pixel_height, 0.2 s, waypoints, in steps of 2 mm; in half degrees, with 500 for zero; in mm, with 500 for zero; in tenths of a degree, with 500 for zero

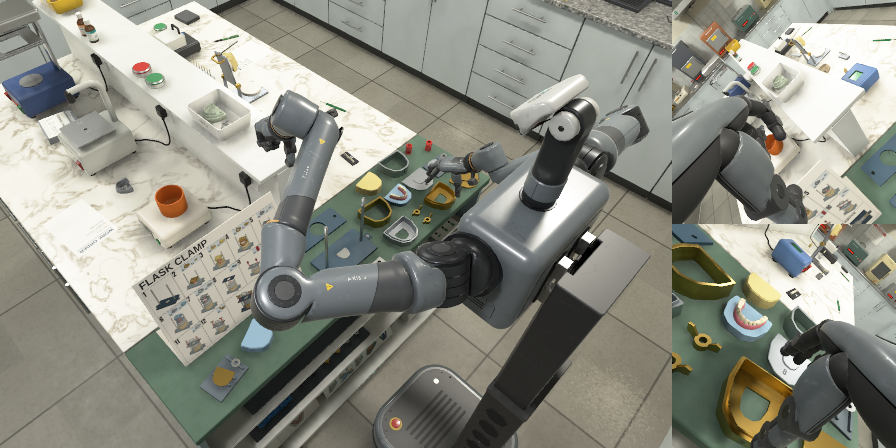R 353 1215 1155, -6 100 4, -79 -7 61, 94, tips 17 -8 123, 29 101 125, 6 103 125, -18 103 121. L -129 797 858, -2 100 0, 55 2 -84, 33, tips 17 -12 113, 27 -79 110, 6 -44 75, -13 -40 67. Base. Camera 2180, 0 78 63, 100 0 0

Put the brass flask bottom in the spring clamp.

R443187478501499500501t500500500i500501500m500500500r500500500 L273174672499508501488t500494499i499506498m500500499r500500499 B500500500
